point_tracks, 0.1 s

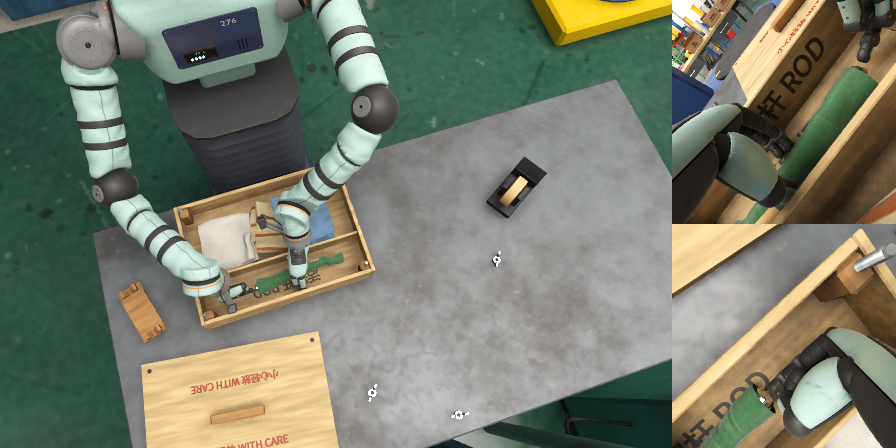R -208 158 1220, 71 -2 71, -63 43 65, 0, tips 18 37 68, 14 41 105, 5 36 62. L -93 117 1239, -1 31 95, -14 -94 31, 36, tips 13 -15 105, 17 -63 105, 3 -64 105. Base. Camera 2091, 1 -31 -95
0: (204.3, 294.3, 1.136)
1: (250.9, 287.1, 1.214)
2: (246.6, 290.0, 1.227)
3: (0.018, 0.037, 0.068)
4: (0.014, 0.041, 0.105)
5: (0.005, 0.036, 0.062)
10: (293.6, 259.0, 1.125)
11: (295.7, 259.9, 1.247)
12: (298.3, 282.1, 1.230)
13: (0.013, -0.015, 0.105)
14: (0.017, -0.063, 0.105)
15: (0.003, -0.064, 0.105)
base: (0.000, 0.000, 0.000)

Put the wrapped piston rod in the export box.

0: (204.3, 294.3, 1.135)
1: (250.9, 287.2, 1.214)
2: (246.5, 290.0, 1.227)
10: (293.5, 259.0, 1.125)
11: (295.8, 260.9, 1.246)
12: (298.2, 281.1, 1.231)
13: (0.013, -0.020, 0.105)
14: (0.017, -0.058, 0.105)
15: (0.003, -0.059, 0.105)
